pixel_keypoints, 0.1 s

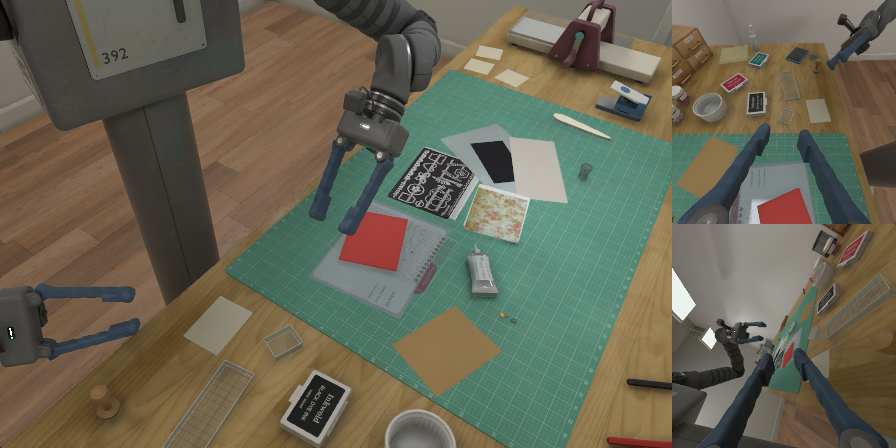R -296 123 750, 97 -11 21, 6 97 22, 31. L -3 -10 800, -41 91 5, -74 -37 56, 44. Camera 742, 2 -71 -71

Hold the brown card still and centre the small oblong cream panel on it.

R213620573294583560300627568 L486408467450514474460525501
